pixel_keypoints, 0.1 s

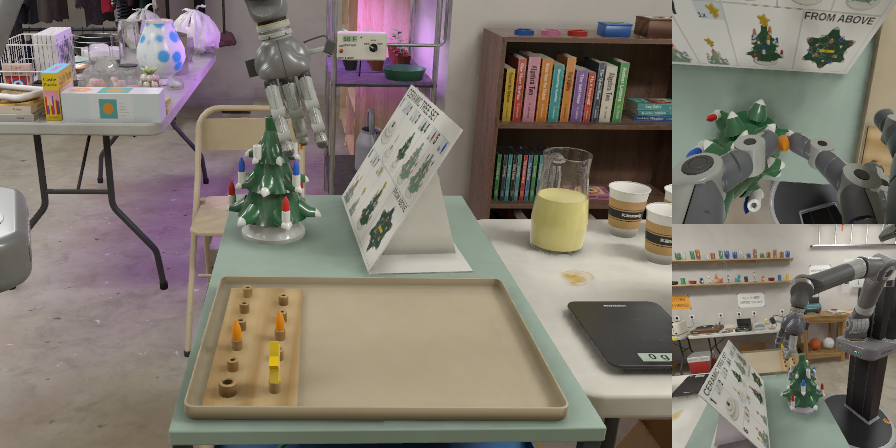R -65 -171 1380, 24 92 32, 10 30 -95, 8, tips 0 -17 176, 30 95 176, 0 14 178, -30 96 176. Base. Camera 555, 2 -93 -36

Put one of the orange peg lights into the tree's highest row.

R443254521459346517460349522t500508497i500500500m500488495r500499501 B500500500
